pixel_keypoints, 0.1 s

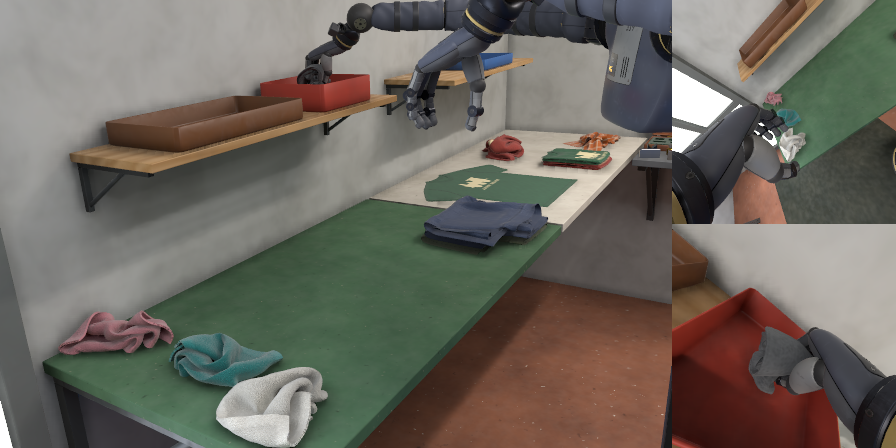R -51 -372 1740, -9 91 40, -86 -27 43, 9, tips 13 35 125, 22 60 126, 4 59 126, -12 54 122, -27 54 109. L 167 -152 933, 5 95 32, 77 17 -62, 52, tips 15 -13 124, 21 -80 125, 4 -80 125, -13 -81 122, -27 -83 109. Base. Camera 647, -5 -95 -32

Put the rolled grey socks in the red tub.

R484231501483299502477297500t502508498i499495498m500497499r500499499l500500500 L612216500636346498590341501t500500500i500500500m500501500r500500500l500500500 B500500500
